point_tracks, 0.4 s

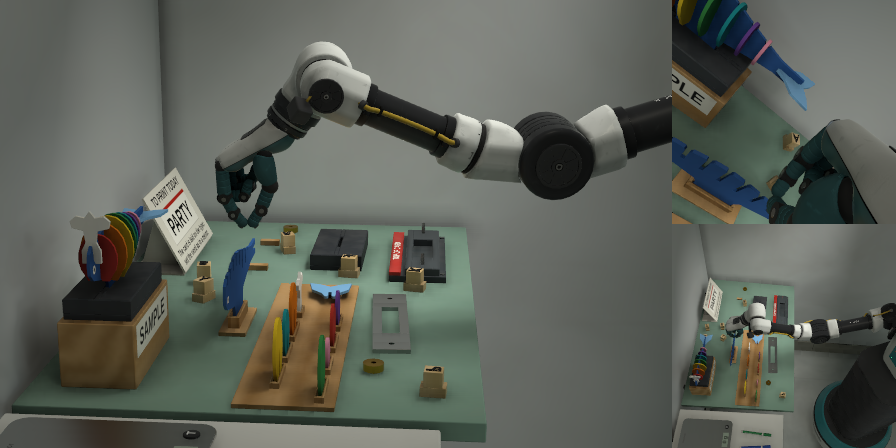R -121 -7 1503, 1 95 31, -100 -2 8, 0, tips 16 38 122, 17 52 123, 6 44 73, -10 40 65, -21 39 58. Base. Camera 1326, 0 -96 -26
0: (242.1, 130.9, 1.465)
1: (252.4, 218.3, 1.502)
2: (237.7, 218.0, 1.504)
3: (0.016, 0.038, 0.122)
4: (0.017, 0.052, 0.123)
5: (0.006, 0.044, 0.073)
6: (-0.010, 0.040, 0.065)
7: (-0.021, 0.039, 0.058)
base: (0.000, 0.000, 0.000)

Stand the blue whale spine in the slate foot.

0: (232.6, 137.5, 1.447)
1: (244.0, 227.2, 1.478)
2: (225.4, 226.7, 1.480)
3: (0.015, 0.033, 0.125)
4: (0.015, 0.062, 0.126)
5: (0.006, 0.044, 0.074)
6: (-0.010, 0.040, 0.066)
7: (-0.021, 0.039, 0.060)
